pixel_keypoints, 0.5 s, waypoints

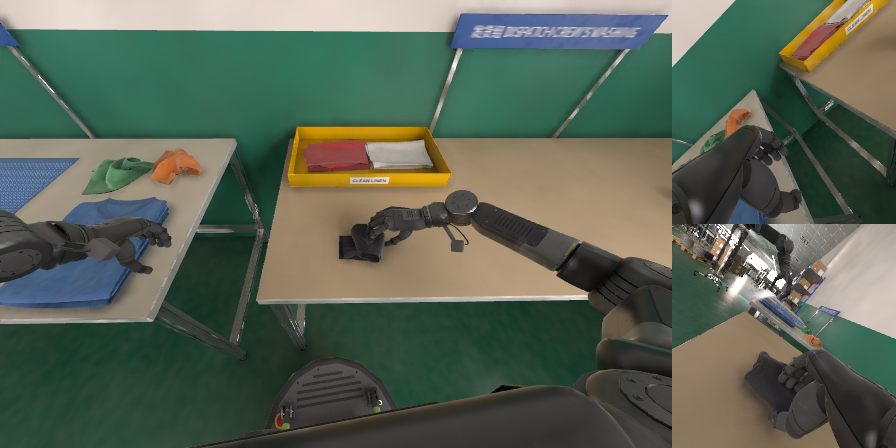R 128 47 647, -42 55 73, -91 -32 -28, 38, tips 15 20 124, 21 73 126, 4 73 126, -13 74 122, -28 76 109. L -395 68 490, -1 63 78, -7 78 -63, 50, tips 15 -14 124, 21 -79 125, 4 -79 125, -13 -80 122, -27 -82 110. Base. Head -8 48. Camera 560, 1 -63 -78

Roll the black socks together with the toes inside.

R569487501548525498535518503t500506500i500492500m500492500r500492500l500492500 L278493501311565505328527496t500501500m500500500r500499500l500500500 B500500500
